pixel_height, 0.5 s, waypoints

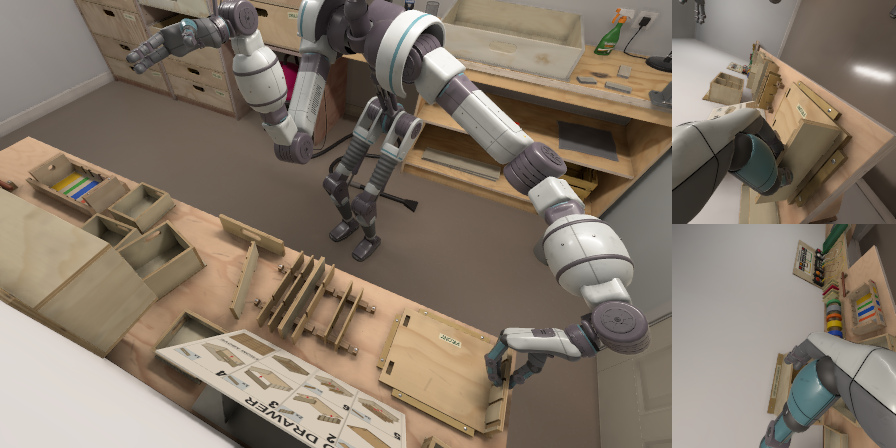R -377 310 742, -3 -8 -100, -95 32 1, 119, tips 21 -14 152, 30 130 154, 6 130 155. L 406 774 190, -27 82 -50, 89 2 -45, 6, tips 21 -44 153, 29 -70 155, 6 -71 154. Base. Camera 849, 2 77 64, 100 -3 0

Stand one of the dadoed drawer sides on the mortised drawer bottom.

R161051538t500500500 L502377066500500501494t503479492i500516494m500507497 B500500500
